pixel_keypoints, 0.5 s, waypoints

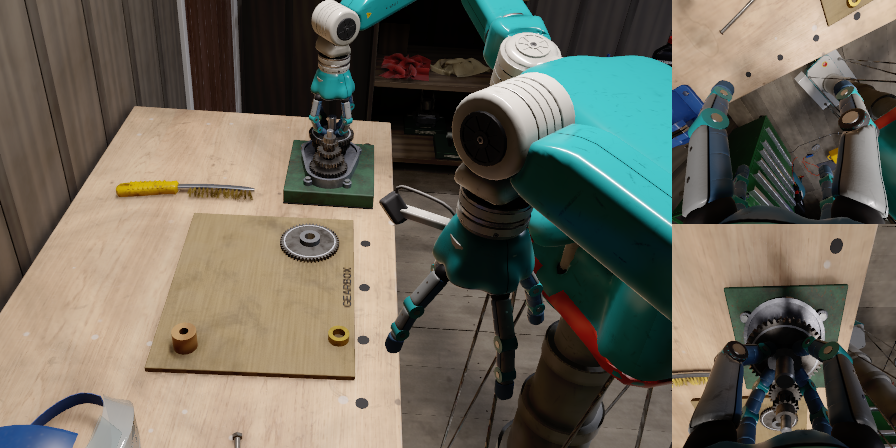R -9 -195 1343, -4 80 60, 65 47 -59, 29, tips 0 -20 122, 22 0 122, 0 21 122, -20 0 122. L 123 98 629, -4 80 59, -28 -58 76, 126, tips 0 73 123, 73 0 123, 0 -73 123, -73 0 123. Camera 1628, 5 -80 -59

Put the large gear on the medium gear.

R497269499486346500503361497t500497500i503500500m500503500r497500500 L653500499
